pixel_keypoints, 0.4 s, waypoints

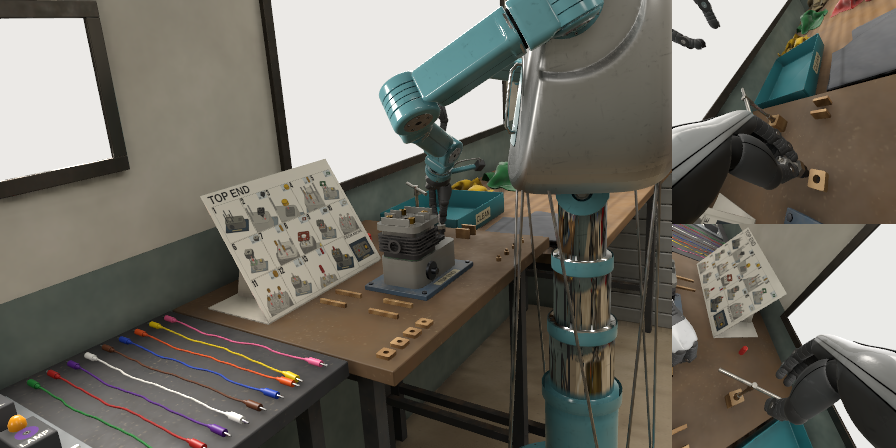R 263 -234 1603, 10 96 26, -99 9 8, 29, tips 15 25 124, 21 69 125, 4 69 126. L 268 -16 1478, 11 96 27, 12 25 -96, 2, tips 16 -38 124, 24 -54 125, 6 -56 125. Base. Camera 498, -10 -96 -26

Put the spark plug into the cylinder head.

R591307500601372500586374500t500500500i500500500 L598363482602435484600434479t501485494i498507497m500509496 B500500500
